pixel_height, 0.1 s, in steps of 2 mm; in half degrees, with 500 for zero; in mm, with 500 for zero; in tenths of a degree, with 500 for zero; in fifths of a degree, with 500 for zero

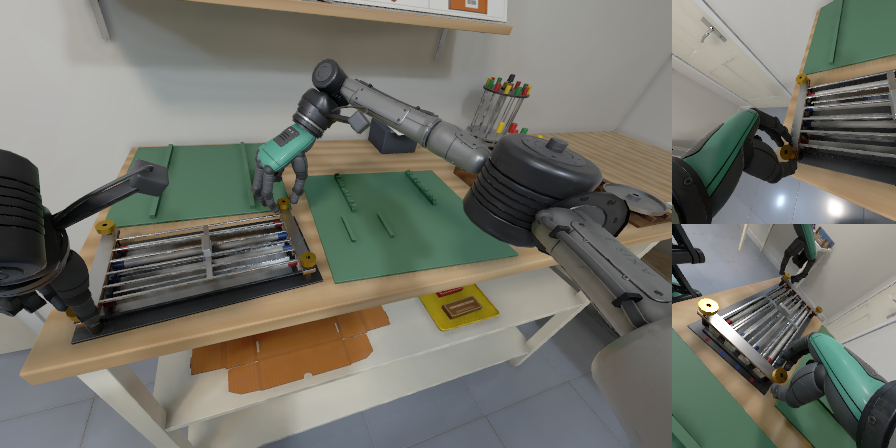R -69 311 439, 0 100 0, -83 0 -56, 27, tips 15 24 124, 24 67 126, 6 67 126, -10 40 66, -22 39 59. L -272 312 194, 0 100 0, 85 0 -53, 28, tips 15 -24 125, 24 -67 126, 6 -67 125, -10 -40 66, -22 -39 60. Base. Head -22 25. Camera 1186, 6 63 77, 99 -10 0

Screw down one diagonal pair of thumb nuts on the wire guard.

R282200437500493500496t500499500i500494500m500495500r500500500l500500499 L078305436500487500491t500493499i500503499m500502499r500500499l500500499 B500500500 E501500
